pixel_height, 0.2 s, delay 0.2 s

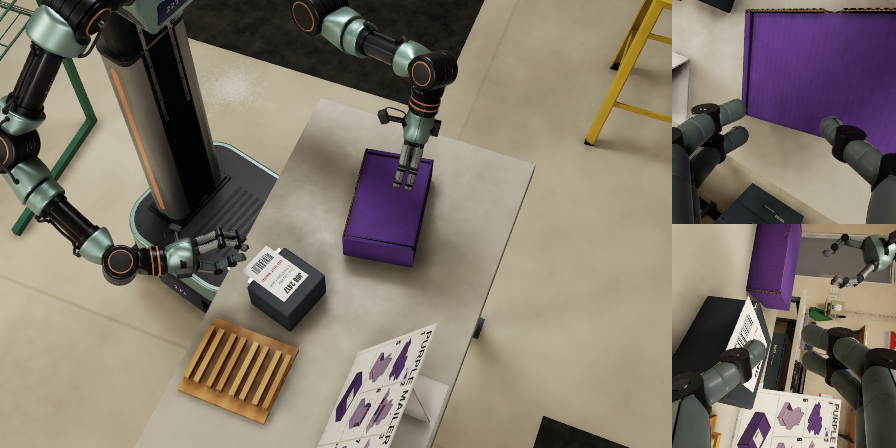R -246 1640 918, 95 21 24, 17 -97 17, 27, tips 0 -23 146, 12 21 146, -12 21 147. L 92 1593 1066, -21 89 -40, 14 43 89, 55, tips 0 37 146, 12 -36 146, -12 -36 147. Base. Camera 1767, -3 86 51, 100 3 0

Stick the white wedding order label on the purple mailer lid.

R227265082515522490501t500499500i500500500m500500500 L404172174500500500501t500500500i500501500m500500500 B500500500
